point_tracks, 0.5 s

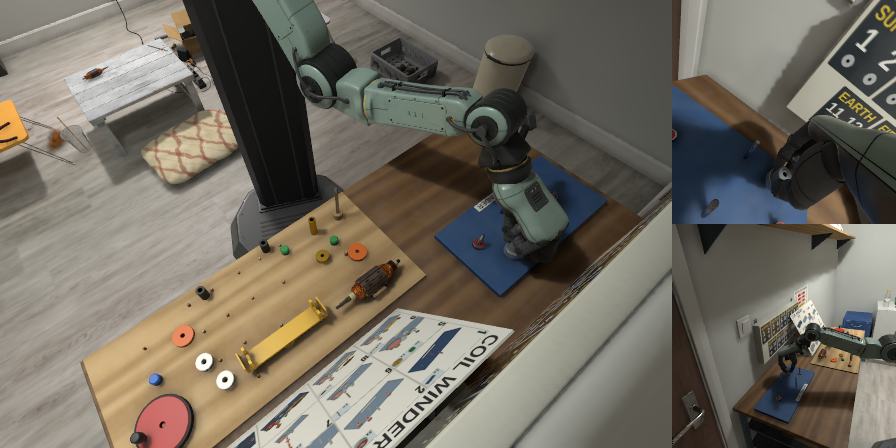R 348 34 690, 7 55 83, 61 64 -47, 14, tips 19 39 149, 30 71 149, 8 73 150, -13 52 67. Base. Camera 673, -5 -54 -84
0: (544.3, 203.2, 0.590)
1: (510.9, 234.9, 0.698)
2: (526.1, 246.8, 0.682)
3: (0.019, 0.039, 0.149)
4: (0.030, 0.071, 0.149)
5: (0.008, 0.073, 0.150)
6: (-0.013, 0.052, 0.067)
base: (0.000, 0.000, 0.000)

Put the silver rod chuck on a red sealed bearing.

0: (543.7, 203.9, 0.590)
1: (509.9, 235.1, 0.699)
2: (526.0, 247.7, 0.682)
3: (0.019, 0.038, 0.149)
4: (0.030, 0.072, 0.149)
5: (0.008, 0.074, 0.150)
